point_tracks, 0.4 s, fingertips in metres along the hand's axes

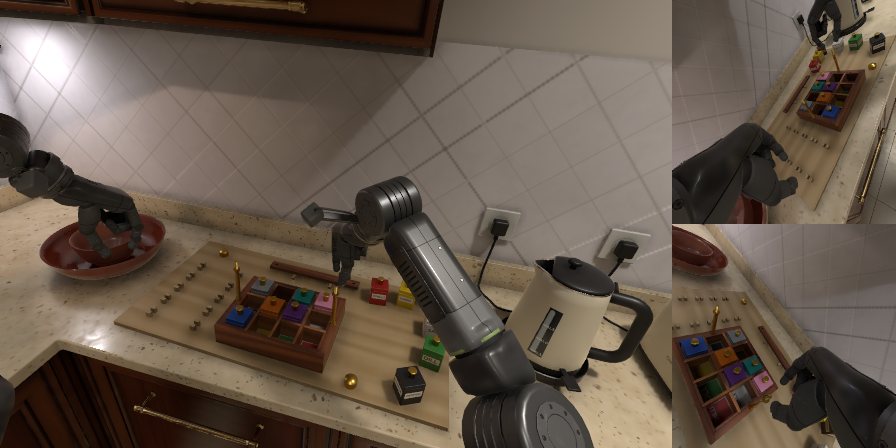R 7 91 653, -14 87 48, -23 -50 84, 15, tips 15 26 124, 15 68 126, 6 43 74, -10 41 65, -22 40 58. L -386 39 613, -8 87 48, -71 29 -64, 14, tips 15 -26 124, 15 -68 125, 7 -43 74, -10 -40 66, -22 -39 59. Base. Camera 588, 8 -87 -49
0: (348.5, 215.7, 0.595)
1: (340.7, 277.0, 0.638)
2: (336.4, 265.8, 0.667)
3 thumb: (0.015, 0.026, 0.124)
4 index: (0.015, 0.068, 0.126)
5 middle: (0.006, 0.043, 0.074)
6 ring: (-0.010, 0.041, 0.065)
7 little: (-0.022, 0.040, 0.058)
10: (101.0, 182.5, 0.555)
11: (107.1, 248.4, 0.602)
12: (128.6, 242.0, 0.624)
13 thumb: (0.015, -0.026, 0.124)
14 index: (0.015, -0.068, 0.125)
15 middle: (0.007, -0.043, 0.074)
16 ring: (-0.010, -0.040, 0.066)
17 little: (-0.022, -0.039, 0.059)
base: (0.000, 0.000, 0.000)

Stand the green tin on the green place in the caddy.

0: (401.4, 235.2, 0.589)
1: (391.8, 295.8, 0.632)
2: (385.1, 283.8, 0.661)
3 thumb: (0.015, 0.025, 0.124)
5 middle: (0.006, 0.043, 0.075)
6 ring: (-0.010, 0.041, 0.066)
7 little: (-0.021, 0.039, 0.060)
10: (100.9, 182.7, 0.556)
11: (106.9, 248.6, 0.603)
12: (128.6, 242.1, 0.625)
14 index: (0.015, -0.067, 0.125)
15 middle: (0.007, -0.043, 0.073)
17 little: (-0.021, -0.039, 0.059)
